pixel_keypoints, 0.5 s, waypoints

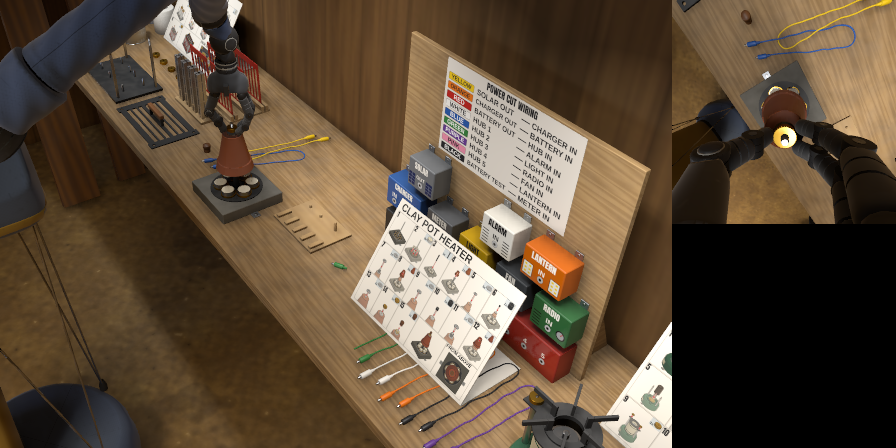R -295 -277 2222, -1 78 63, 100 0 1, 24, tips 0 -24 177, 15 24 178, -15 22 178. Base. Camera 1439, 1 -78 -63

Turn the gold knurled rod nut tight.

R392296500391351502400353499t500504498i500495500m500494499 B500500500
